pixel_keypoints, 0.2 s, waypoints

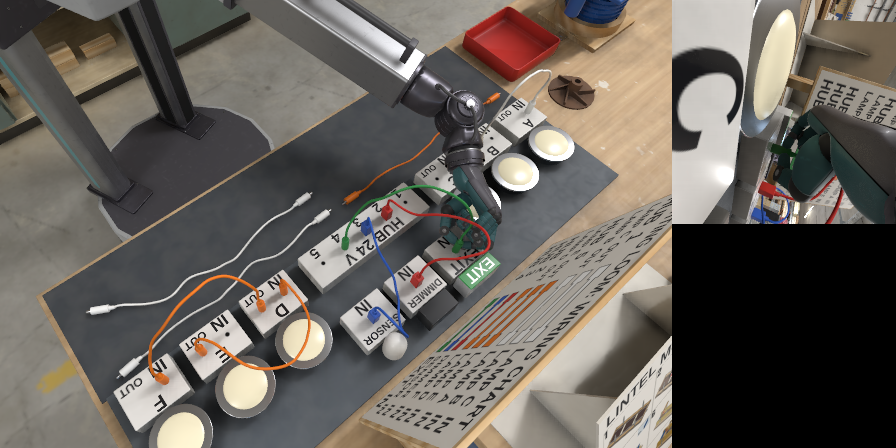R 202 43 795, -52 86 1, 82 50 -28, 0, tips 16 37 104, 20 57 103, 7 33 75, -8 28 67, -17 31 60. Base. Camera 769, 1 -49 -87

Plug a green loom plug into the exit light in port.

R653449506611535506621544506t504520485i503482488m500499497r500500497l501500499 B500500500
